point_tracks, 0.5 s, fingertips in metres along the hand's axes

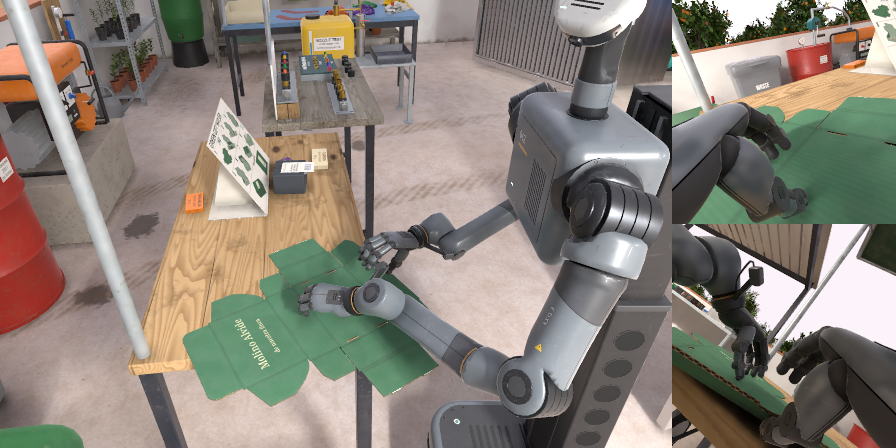R 104 117 1276, -66 75 5, -58 -46 -67, 52, tips 16 12 124, 27 80 125, 6 80 124, -16 80 121. L -32 197 1204, -16 42 89, 97 25 5, 48, tips 19 -16 123, 27 -81 124, 6 -81 125, -16 -81 121. Base. Camera 1655, -3 -83 -55
0: (405.2, 233.2, 1.270)
1: (381.7, 273.2, 1.300)
2: (367.3, 262.1, 1.251)
3 thumb: (0.016, 0.012, 0.124)
4 index: (0.027, 0.080, 0.125)
5 middle: (0.006, 0.080, 0.124)
6 ring: (-0.016, 0.080, 0.121)
10: (329.2, 288.2, 1.097)
11: (335.5, 306.4, 1.205)
12: (308.6, 299.6, 1.202)
13 thumb: (0.019, -0.016, 0.123)
14 index: (0.027, -0.081, 0.124)
15 middle: (0.006, -0.081, 0.125)
16 ring: (-0.016, -0.081, 0.121)
base: (0.000, 0.000, 0.000)

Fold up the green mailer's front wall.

0: (395.5, 222.7, 1.239)
1: (372.1, 263.7, 1.266)
2: (359.1, 254.7, 1.224)
3 thumb: (0.018, 0.017, 0.123)
4 index: (0.026, 0.080, 0.125)
5 middle: (0.006, 0.079, 0.125)
6 ring: (-0.016, 0.081, 0.121)
10: (328.5, 291.4, 1.101)
11: (335.1, 309.6, 1.210)
12: (306.8, 302.4, 1.205)
13 thumb: (0.012, -0.012, 0.124)
